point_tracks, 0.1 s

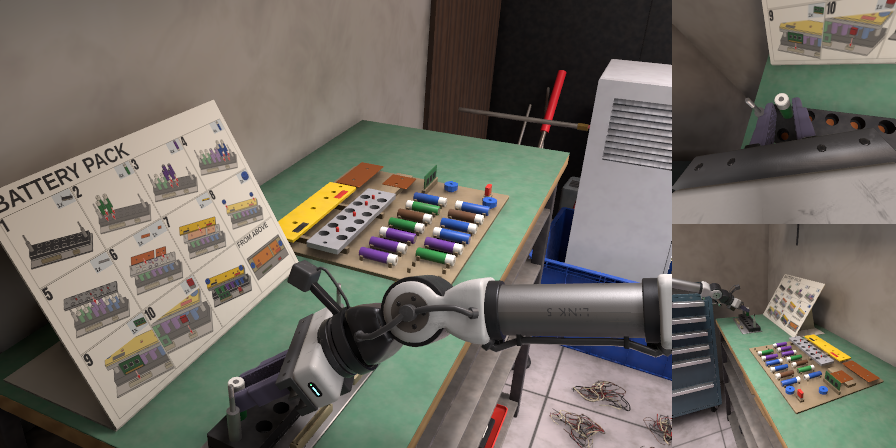R -97 183 722, -81 45 38, 17 -44 88, 24. Base. Camera 557, 0 -89 -45
0: (335.0, 348.0, 0.677)
1: (240.9, 402.2, 0.703)
2: (252.3, 375.7, 0.741)
base: (0.000, 0.000, 0.000)

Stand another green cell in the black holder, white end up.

0: (343.6, 325.5, 0.663)
1: (247.4, 381.5, 0.689)
2: (258.8, 355.8, 0.728)
